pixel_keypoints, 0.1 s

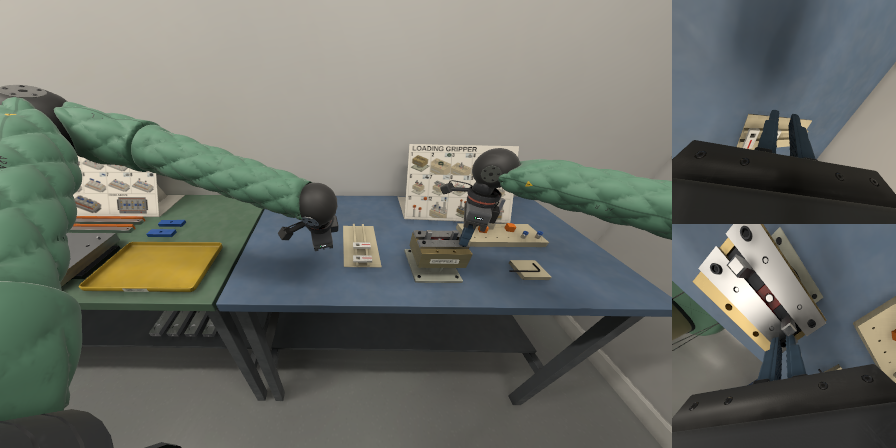R 360 44 628, 0 81 58, 44 -52 73, 8. L -40 46 650, 0 41 91, -19 -89 41, 15. Base. Camera 530, 0 -81 -58

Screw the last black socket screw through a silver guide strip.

R642467499626528490626516508 L482496500 B500500500
